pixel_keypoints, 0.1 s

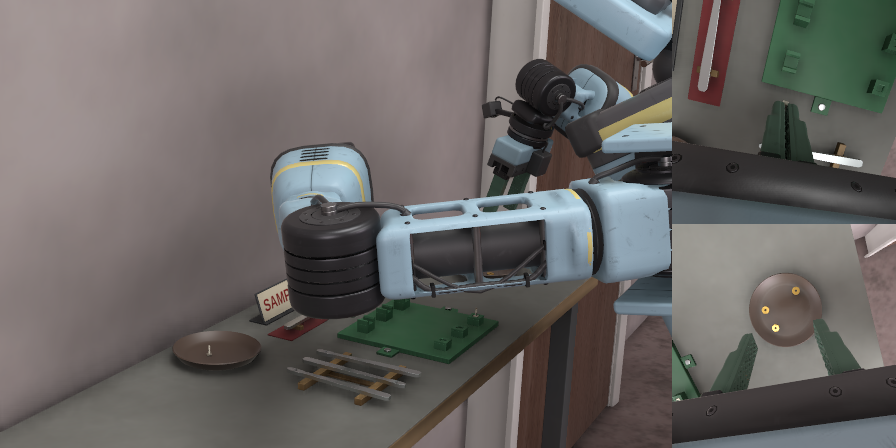R 265 -28 1797, -26 87 42, 60 -20 77, 60. L 17 109 1491, 13 83 54, 88 15 -44, 2. Base. Camera 570, 3 -96 -27

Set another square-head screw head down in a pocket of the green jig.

R688372500 L542506508559618507542614508 B500500500
